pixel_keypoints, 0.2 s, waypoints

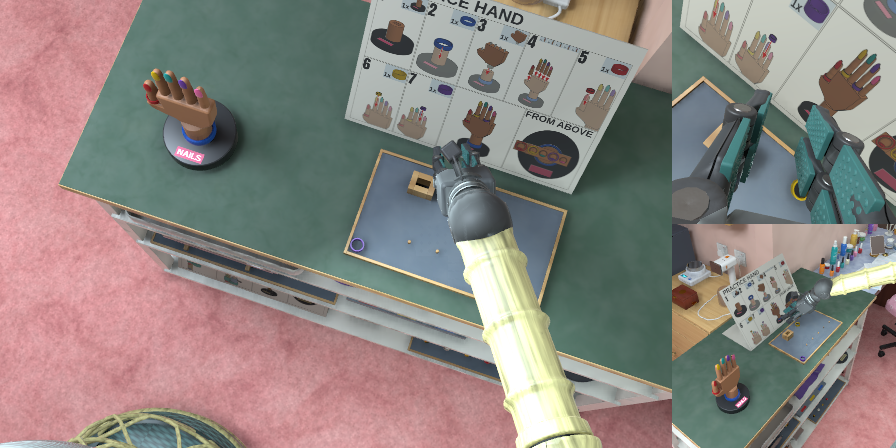R 191 -99 1311, -3 -43 90, 100 -10 -1, 33. Camera 1343, 0 -27 -96

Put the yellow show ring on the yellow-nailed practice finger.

R658489523629436518661435518
